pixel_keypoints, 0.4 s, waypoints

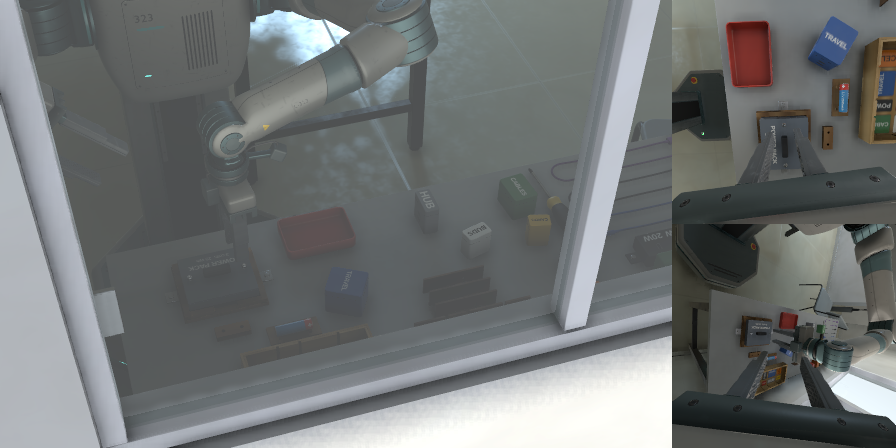R -356 -95 1690, 69 35 64, 67 -65 -36, 60. L -171 36 1886, 2 71 70, 39 65 -66, 36. Base. Camera 1446, -1 -71 -70

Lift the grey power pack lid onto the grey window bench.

R205360500 L371463496380555496374522497 B500500500
